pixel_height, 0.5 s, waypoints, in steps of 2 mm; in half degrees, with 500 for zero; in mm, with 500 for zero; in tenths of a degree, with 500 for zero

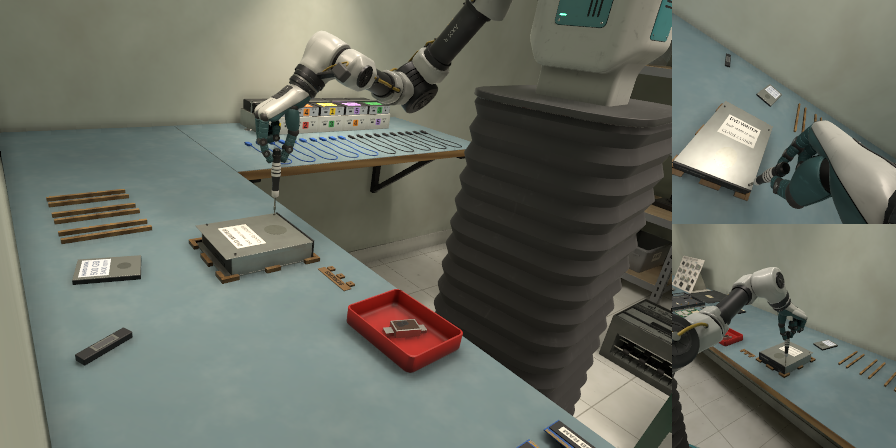R -94 263 919, 1 100 -5, -89 -1 -46, 5, tips 15 32 124, 16 60 125, 6 44 66, -10 40 59, -20 38 54. Base. Camera 1226, 4 40 92, 100 -9 0

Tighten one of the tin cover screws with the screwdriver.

R276156481501623500495t502511497i501490497m500500500r500500500l501500500 B500500500
